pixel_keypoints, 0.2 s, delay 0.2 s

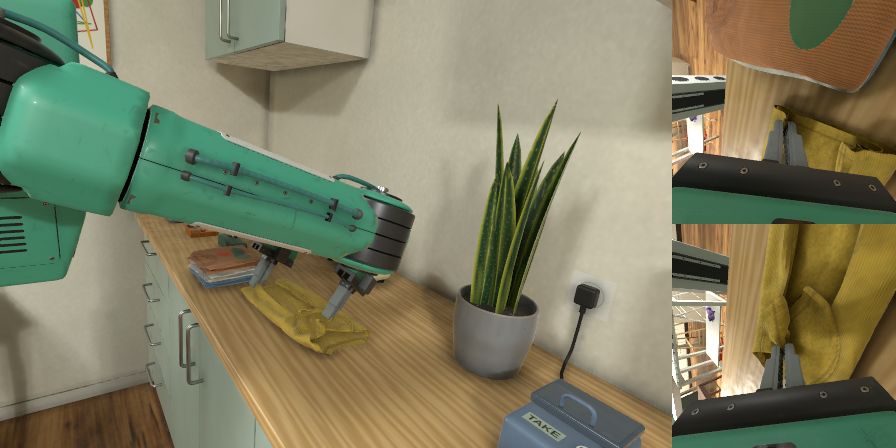R -14 189 845, -57 80 -20, 30 42 86, 5. L -201 148 1003, -48 87 -11, 62 43 65, 4. Camera 436, 8 -97 -25

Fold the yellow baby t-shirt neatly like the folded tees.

R524563501490628493495635508 L444524499425590505413583495
